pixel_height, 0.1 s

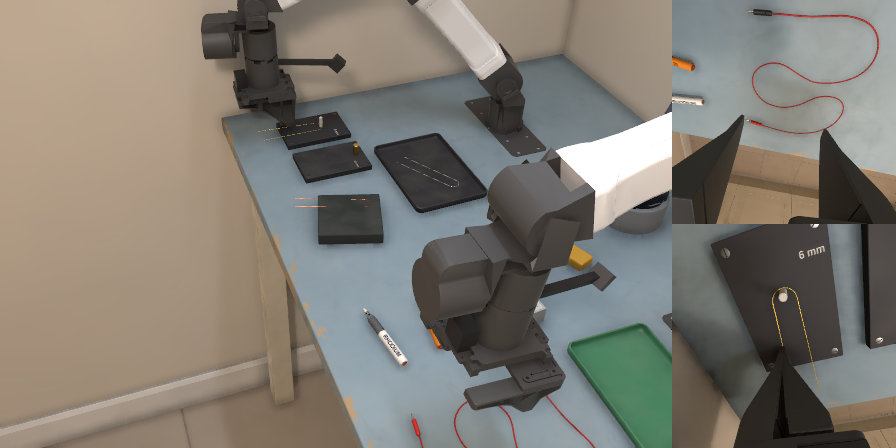R -87 747 1166, 1 100 0, 26 0 -97, 0. L 186 656 514, -10 99 2, 34 5 -94, 75. Camera 771, 0 65 76, 100 1 0

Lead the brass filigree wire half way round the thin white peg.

R290120024500500500511 L510374115
